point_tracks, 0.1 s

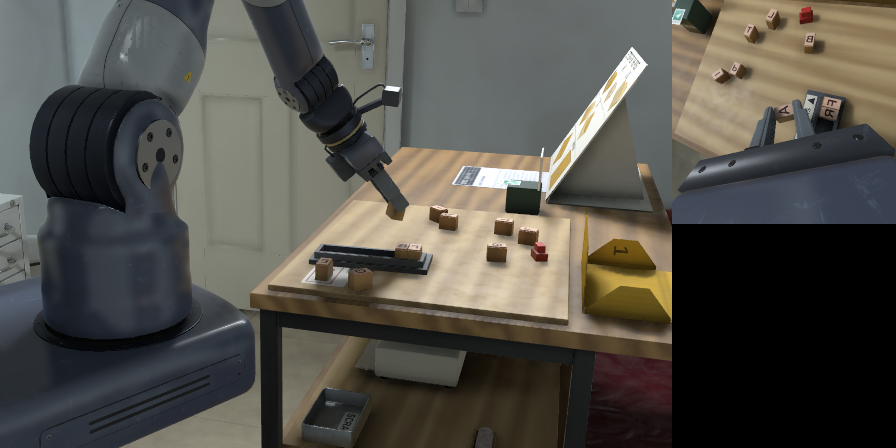R 87 -37 1210, 57 70 42, 29 31 -91, 27. Base. Camera 405, 2 -96 -29
0: (347.9, 136.9, 1.159)
1: (388.3, 193.5, 1.231)
2: (399.5, 202.4, 1.189)
base: (0.000, 0.000, 0.000)

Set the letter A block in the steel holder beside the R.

0: (329.8, 142.3, 1.158)
1: (383.8, 201.8, 1.196)
2: (385.0, 205.5, 1.177)
